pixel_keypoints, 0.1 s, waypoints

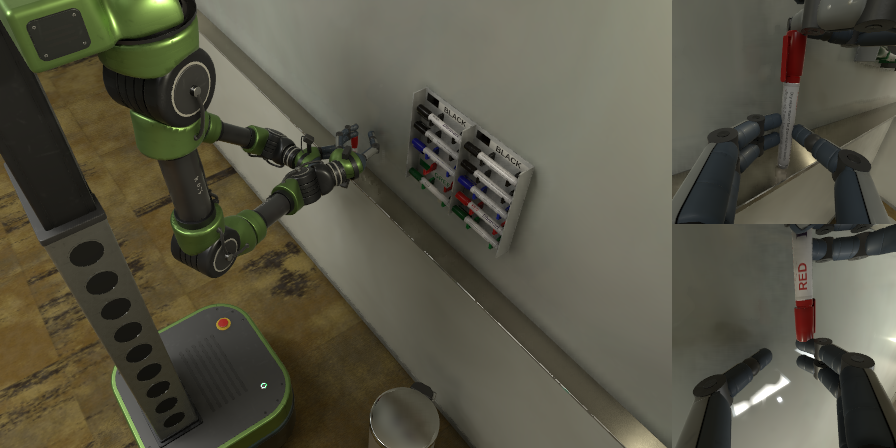R 68 -230 1534, 35 -71 60, -94 -25 25, 26, tips 0 -22 146, 12 21 146, -12 21 146. L 43 -172 1627, 100 -1 -2, 0 75 -66, 9, tips 0 16 144, 12 -10 146, -12 -10 146. Base. Camera 1153, -2 -66 -75

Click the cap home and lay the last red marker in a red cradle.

R509417507532374509518370508t500500500i500500501m500499500 L471405501515409503515401499t500485494i500514494m500514494 B500499500
